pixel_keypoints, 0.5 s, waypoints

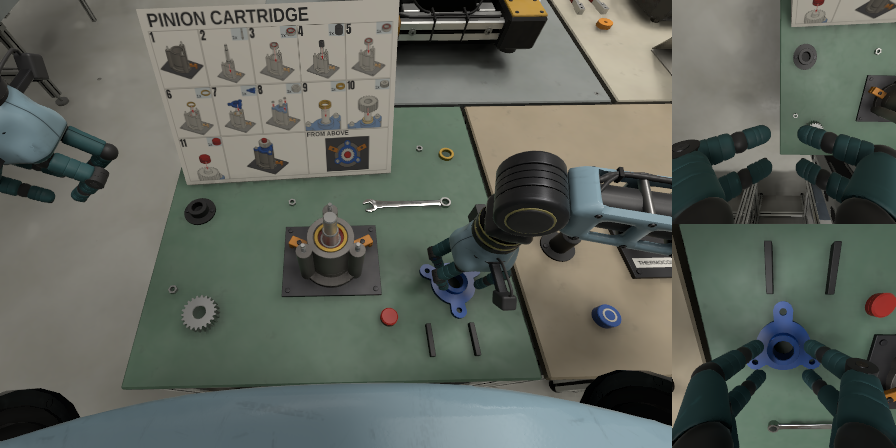R 200 79 528, 0 50 87, -100 3 -2, 41, tips 19 -29 131, 19 28 131, -19 28 131, -19 -28 131. L -316 -41 400, 0 50 87, 100 -2 1, 22, tips 19 19 109, 19 -19 109, -19 -19 109, -19 19 109. Base. Camera 544, 0 -50 -87

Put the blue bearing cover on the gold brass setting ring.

R645535548633580538600582538t500500500i500501500m500501500r500499500 L154333500263448500224449500t500500500i500500500m500500500r500500500 B500500500
